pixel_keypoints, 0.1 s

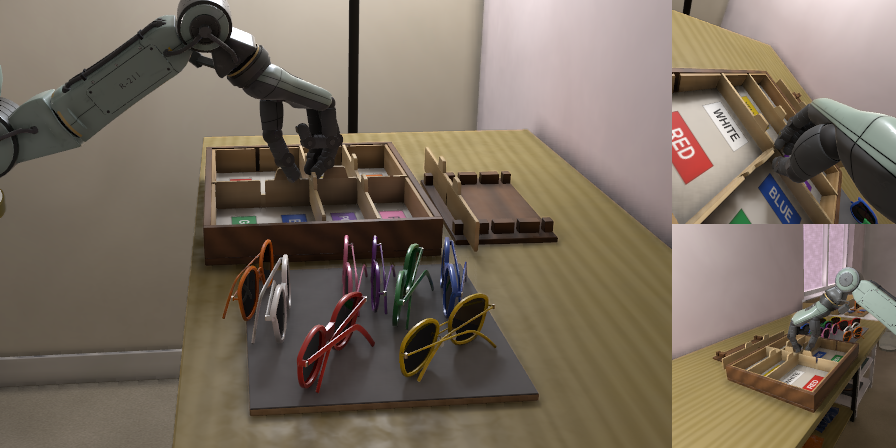R -48 -83 1351, 11 95 29, 88 -23 41, 13, tips 20 40 149, 30 72 150, 8 72 150, -14 49 79. Base. Camera 467, 0 -94 -35

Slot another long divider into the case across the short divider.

R456304503457428503474422502t500500500i500500500m500499500r500500500 B500500500
